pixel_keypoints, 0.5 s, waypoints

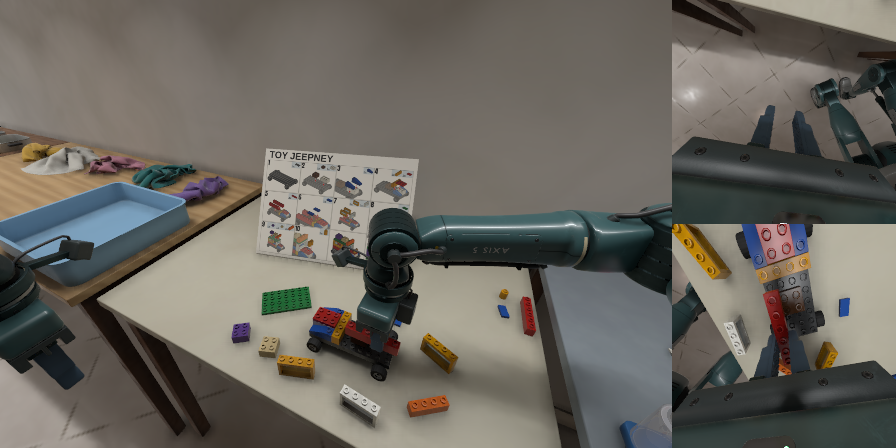R 74 193 458, 1 84 54, 46 -48 75, 14. L -350 187 346, 0 85 53, 89 24 -39, 26. Base. Camera 491, 0 -85 -53

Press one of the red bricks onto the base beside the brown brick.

R542592502534674513538660491 L166621500
